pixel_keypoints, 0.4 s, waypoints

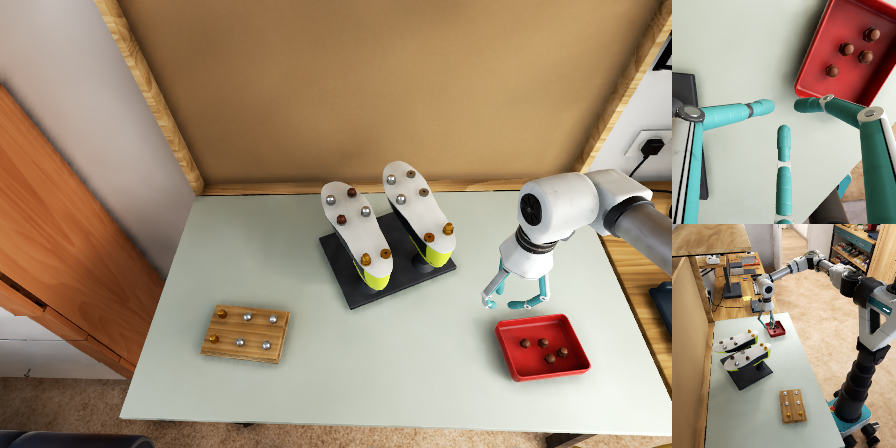R 330 149 789, 7 61 79, -6 79 -61, 25, tips 0 -18 199, 17 9 200, -17 10 200. Camera 852, -7 -61 -79

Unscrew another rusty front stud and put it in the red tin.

R608475475603521476595547481t500500500i500500500m500500500
